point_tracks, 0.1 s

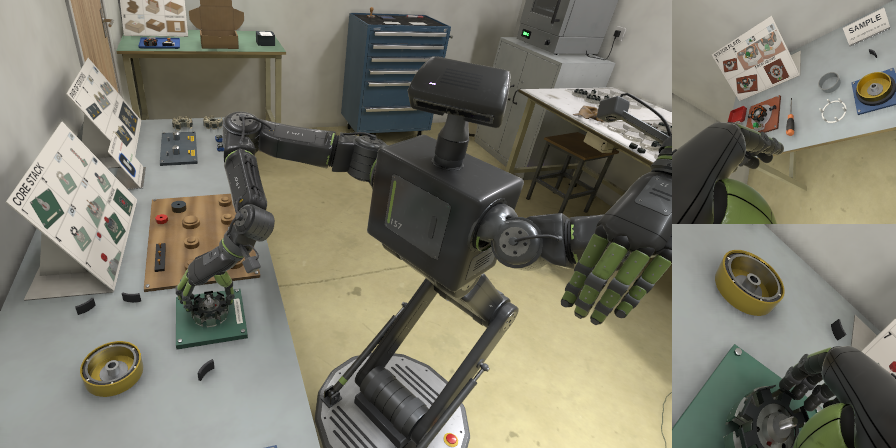R -283 174 1006, -9 82 57, -96 8 -27, 71, tips 15 3 125, 21 89 125, 4 89 125, -13 84 122, -27 86 109. L 312 68 541, -7 82 56, 76 -32 57, 96, tips 15 12 123, 21 -106 124, 4 -106 125, -13 -107 122, -28 -104 102. Base. Camera 774, 7 -82 -56
0: (204.1, 259.6, 0.937)
1: (228.8, 298.6, 1.018)
2: (186.5, 303.9, 0.993)
3: (0.015, 0.003, 0.125)
4: (0.021, 0.089, 0.125)
5: (0.004, 0.089, 0.125)
6: (-0.013, 0.084, 0.122)
7: (-0.027, 0.086, 0.109)
10: (641.7, 193.1, 0.473)
11: (615.6, 261.7, 0.574)
12: (573.8, 299.8, 0.508)
13: (0.015, 0.012, 0.123)
14: (0.021, -0.106, 0.124)
15: (0.004, -0.106, 0.125)
16: (-0.013, -0.107, 0.122)
17: (-0.028, -0.104, 0.102)
base: (0.000, 0.000, 0.000)

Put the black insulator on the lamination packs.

0: (204.4, 260.7, 0.939)
1: (229.3, 299.5, 1.020)
2: (186.5, 304.8, 0.995)
3: (0.015, 0.001, 0.125)
4: (0.021, 0.091, 0.125)
5: (0.004, 0.091, 0.125)
6: (-0.013, 0.086, 0.122)
7: (-0.027, 0.088, 0.109)
10: (641.5, 193.1, 0.473)
11: (615.5, 261.7, 0.574)
12: (573.7, 299.8, 0.508)
